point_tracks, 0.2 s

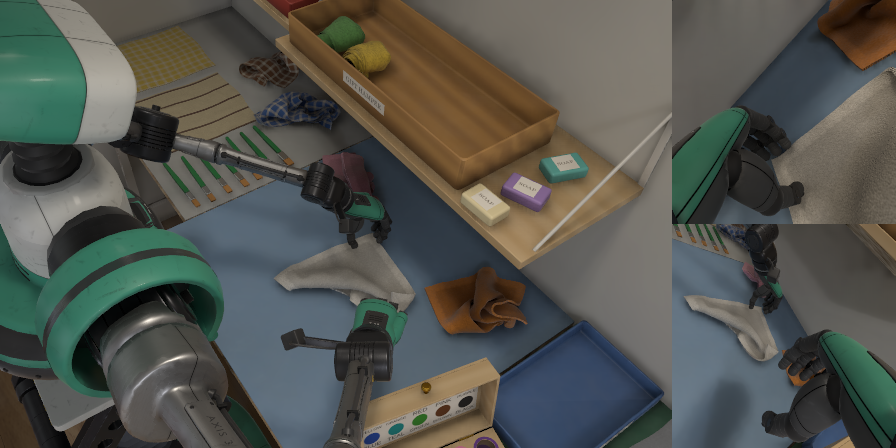R 51 188 1038, 3 53 85, 23 -83 51, 52, tips 15 13 124, 21 80 125, 4 81 125, -13 81 121, -28 83 109. L 67 35 1391, -1 66 75, -93 27 -24, 40, tips 15 -19 124, 21 -74 125, 4 -74 125, -12 -75 122, -28 -78 110. Base. Camera 1092, 1 -67 -75
0: (367.5, 308.8, 0.936)
1: (362.0, 361.0, 1.019)
2: (371.2, 319.6, 1.056)
3: (0.015, 0.013, 0.124)
4: (0.021, 0.080, 0.125)
5: (0.004, 0.081, 0.125)
6: (-0.013, 0.081, 0.121)
7: (-0.028, 0.083, 0.109)
10: (368.4, 200.6, 1.301)
11: (353.0, 242.8, 1.383)
12: (378.8, 235.2, 1.398)
13: (0.015, -0.019, 0.124)
14: (0.021, -0.074, 0.125)
15: (0.004, -0.074, 0.125)
16: (-0.012, -0.075, 0.122)
17: (-0.028, -0.078, 0.110)
base: (0.000, 0.000, 0.000)

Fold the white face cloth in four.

0: (367.5, 308.8, 0.936)
1: (361.9, 360.8, 1.019)
2: (371.1, 319.7, 1.056)
3: (0.014, 0.013, 0.124)
6: (-0.013, 0.082, 0.121)
10: (368.2, 203.9, 1.307)
11: (353.0, 245.8, 1.389)
12: (378.6, 238.1, 1.404)
14: (0.021, -0.075, 0.125)
